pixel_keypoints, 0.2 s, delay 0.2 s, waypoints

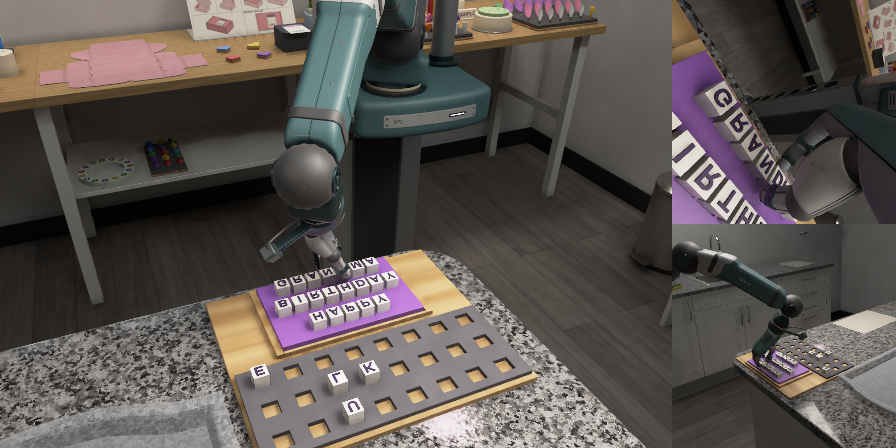R 6 65 863, 44 75 50, -34 -37 86, 6, tips 15 32 124, 15 63 125, 7 43 69. Base. Camera 561, 0 -84 -54

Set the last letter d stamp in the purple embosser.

R466473500507570498500557502t500499500i500501500m500500500 B500500500
